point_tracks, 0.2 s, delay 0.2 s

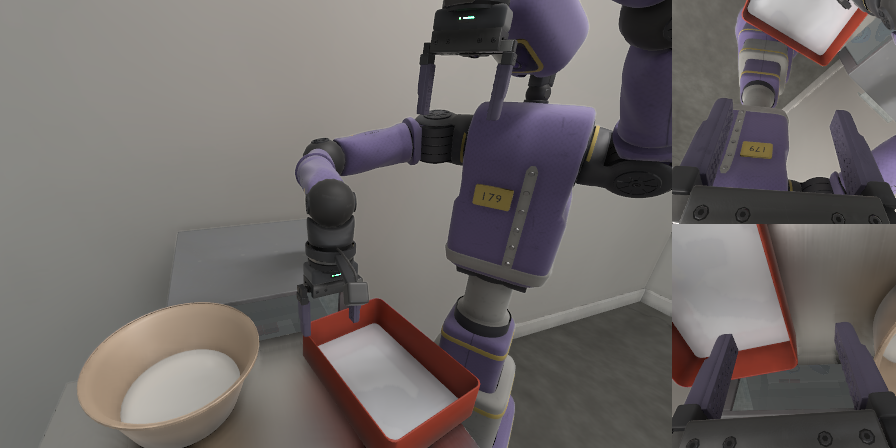R -8 142 484, -1 95 31, -90 13 -41, 68. L 138 -133 369, -4 92 39, -82 -25 52, 68. Camera 486, 4 -92 -39
0: (329.7, 243.1, 0.447)
1: (355.7, 311.5, 0.502)
2: (301.7, 326.2, 0.465)
10: (478.7, -23.5, 0.322)
11: (419.4, 102.8, 0.392)
12: (498.3, 107.9, 0.346)

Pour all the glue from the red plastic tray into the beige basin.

0: (334.3, 273.5, 0.468)
1: (359.1, 334.8, 0.525)
2: (310.6, 355.0, 0.481)
10: (478.7, -23.2, 0.323)
11: (419.3, 102.9, 0.392)
12: (498.1, 108.2, 0.347)
